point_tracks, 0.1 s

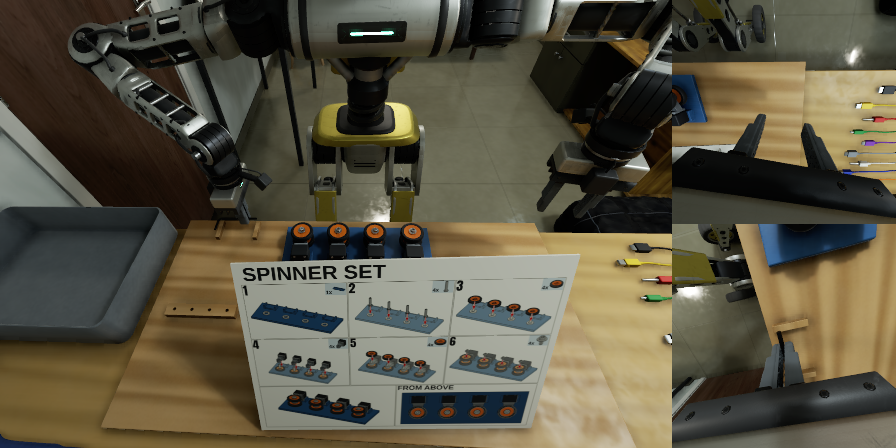R -217 -16 723, 5 63 78, -4 78 -63, 5. L 410 -31 556, 4 62 78, 96 19 -21, 50. Base. Camera 593, -4 -62 -78
0: (227.0, 178.9, 0.629)
1: (244.7, 212.4, 0.730)
2: (242.3, 220.3, 0.715)
10: (602.7, 153.2, 0.462)
11: (581.9, 209.4, 0.548)
12: (539.0, 202.3, 0.563)
base: (0.000, 0.000, 0.000)

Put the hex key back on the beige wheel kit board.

0: (227.9, 181.9, 0.635)
1: (245.0, 215.5, 0.735)
2: (243.1, 221.9, 0.722)
